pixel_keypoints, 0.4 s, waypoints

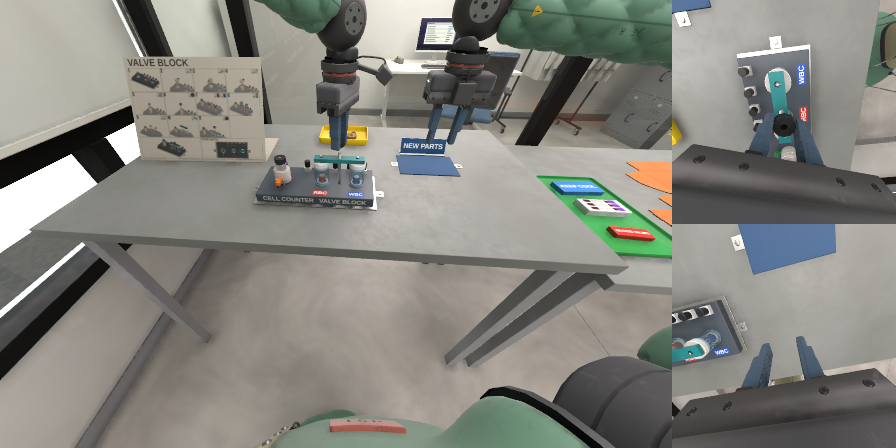R 232 -191 495, 0 72 69, 100 5 -6, 34. L 7 -190 516, 0 72 69, -41 63 -66, 28. Camera 1228, 0 -72 -69

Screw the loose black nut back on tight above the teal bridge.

R624274498 L503293524499386526505376515
